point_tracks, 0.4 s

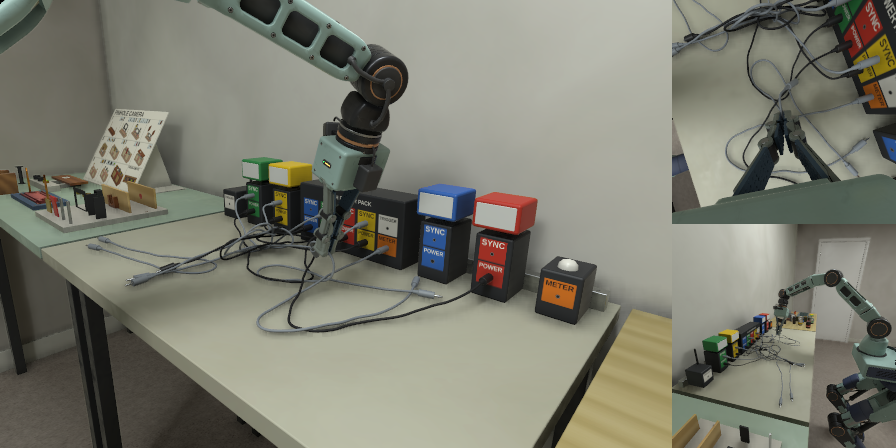R -16 31 726, -25 82 51, 74 -18 65, 3. Base. Camera 312, 2 -96 -27
0: (344.4, 178.8, 0.665)
1: (320.1, 243.4, 0.719)
2: (330.4, 240.6, 0.734)
base: (0.000, 0.000, 0.000)

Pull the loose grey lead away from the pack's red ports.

0: (316.5, 191.4, 0.643)
1: (294.4, 261.6, 0.685)
2: (302.2, 257.9, 0.701)
